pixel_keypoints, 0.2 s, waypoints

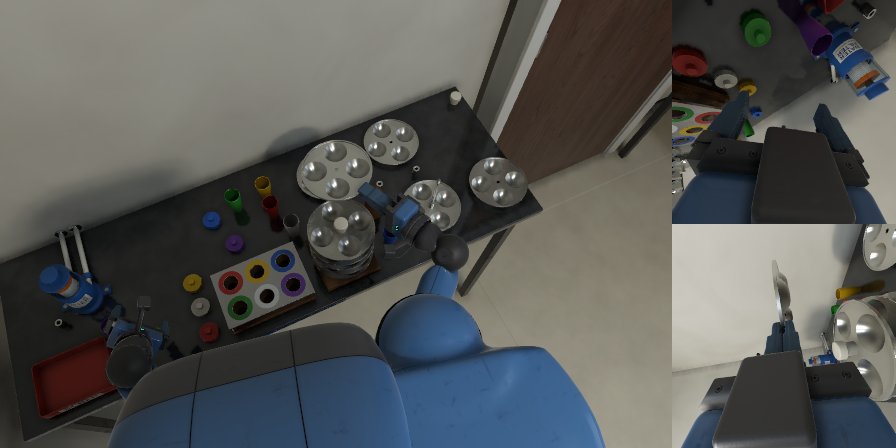R 65 -71 1084, -74 -58 35, 6 45 89, 5. L -433 214 1101, -28 -18 94, -86 -39 -33, 94. Base. Camera 1234, -3 -43 -90

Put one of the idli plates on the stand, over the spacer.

R629513533595451539594457533 L299675501 B500500500
